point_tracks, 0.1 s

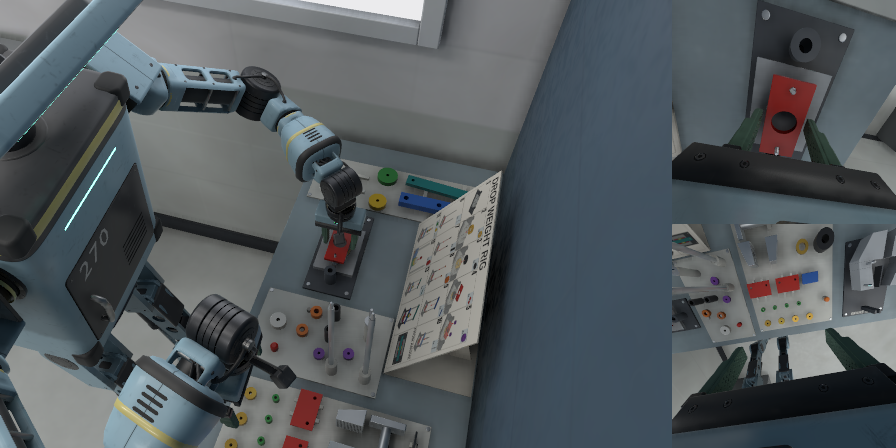R -147 256 886, -1 58 81, -22 79 -57, 110. L 10 42 1367, -1 58 81, -96 -22 15, 58. Base. Camera 1182, 1 -58 -81
0: (231.8, 354.2, 0.788)
1: (254.9, 346.0, 0.923)
2: (229.4, 424.1, 0.849)
10: (339.7, 210.6, 1.269)
11: (323.8, 236.4, 1.373)
12: (354.4, 243.5, 1.361)
base: (0.000, 0.000, 0.000)

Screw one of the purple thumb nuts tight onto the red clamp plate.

10: (339.3, 209.2, 1.255)
11: (323.3, 235.8, 1.358)
12: (354.3, 242.8, 1.346)
